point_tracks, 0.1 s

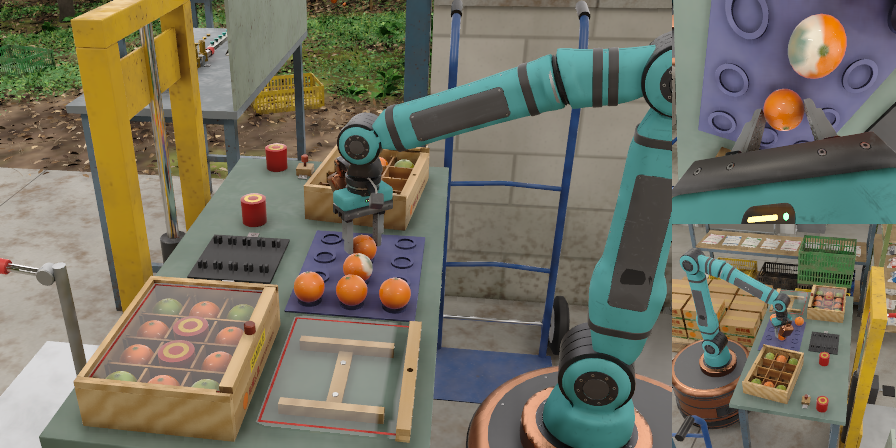R 55 39 1502, 1 89 46, -88 23 -42, 55. Base. Camera 1570, -2 -89 -46
0: (362.1, 188.1, 1.447)
1: (377.8, 237.6, 1.518)
2: (345.8, 246.5, 1.487)
base: (0.000, 0.000, 0.000)

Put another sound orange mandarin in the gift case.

0: (361.9, 175.2, 1.436)
1: (377.1, 225.9, 1.506)
2: (346.2, 234.3, 1.476)
